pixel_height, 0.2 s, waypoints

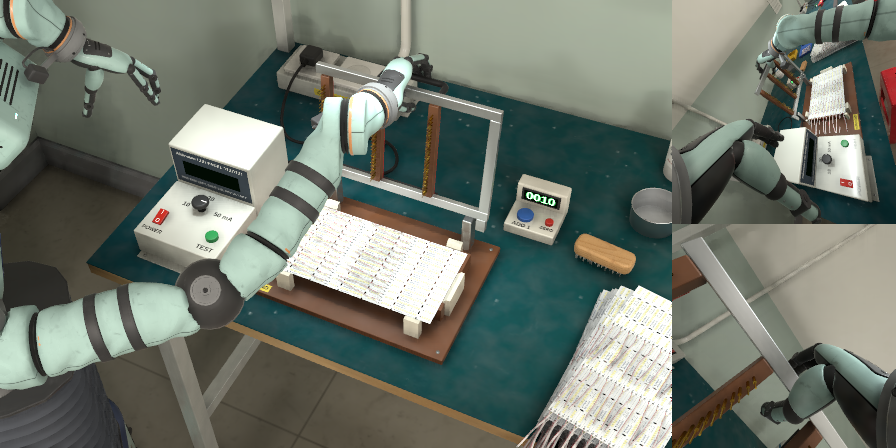R 68 873 1079, 45 75 48, 35 -64 68, 37, tips 13 15 105, 18 63 106, 4 64 105. L -367 836 1032, -4 100 -1, -95 -4 -31, 81, tips 13 10 103, 18 -89 104, 3 -90 105. Camera 1120, -4 73 68, 100 6 0

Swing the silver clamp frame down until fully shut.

R406100251503500499499t500500500i500499500m500499500 L120104285500500500500
